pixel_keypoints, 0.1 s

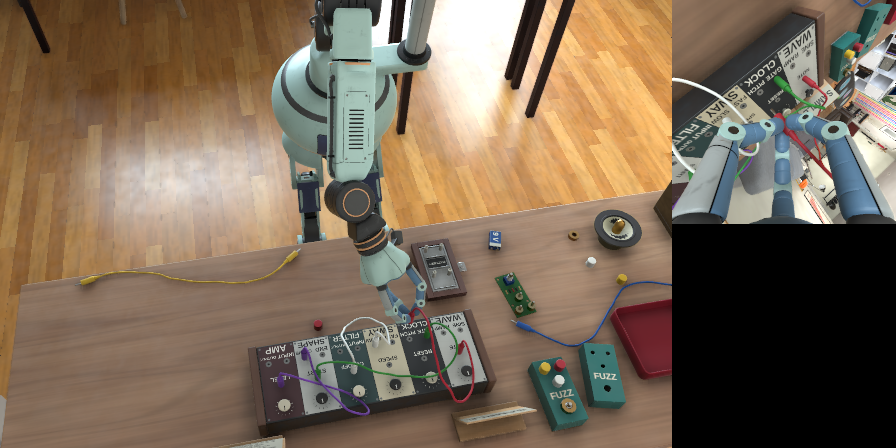R 135 166 1188, 45 83 32, 52 5 -86, 6, tips 0 -9 144, 12 4 145, -12 4 145. Base. Camera 1199, 1 -60 -80

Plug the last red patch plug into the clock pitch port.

R542564520566639514573641518t500502499i491497495m510497495 B500500500
